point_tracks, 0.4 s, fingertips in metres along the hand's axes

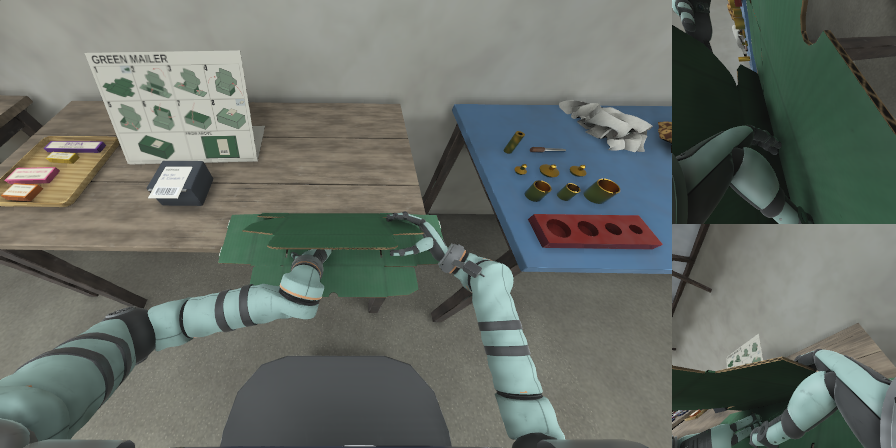R 127 24 545, -99 4 12, 1 -91 42, 70, tips 13 -2 104, 18 80 105, 3 81 105. L -67 56 627, -47 -16 87, -77 56 -31, 81, tips 7 7 102, 15 -90 102, 3 -89 104. Base. Head 0 48. Camera 1340, 0 -56 -83
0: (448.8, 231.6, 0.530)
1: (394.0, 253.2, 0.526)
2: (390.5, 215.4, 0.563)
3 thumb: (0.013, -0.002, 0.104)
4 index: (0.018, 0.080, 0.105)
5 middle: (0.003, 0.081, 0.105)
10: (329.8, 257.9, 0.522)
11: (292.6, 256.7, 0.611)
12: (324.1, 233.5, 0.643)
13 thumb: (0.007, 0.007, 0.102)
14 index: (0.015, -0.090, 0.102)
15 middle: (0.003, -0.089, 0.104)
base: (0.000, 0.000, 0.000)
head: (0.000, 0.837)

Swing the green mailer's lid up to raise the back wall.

0: (448.5, 232.5, 0.531)
1: (393.9, 254.0, 0.526)
2: (390.2, 216.9, 0.563)
3 thumb: (0.013, -0.003, 0.105)
5 middle: (0.003, 0.077, 0.106)
10: (329.2, 257.9, 0.526)
11: (292.2, 257.0, 0.615)
12: (323.6, 234.0, 0.646)
13 thumb: (0.013, 0.011, 0.103)
14 index: (0.018, -0.090, 0.103)
15 middle: (0.003, -0.092, 0.104)
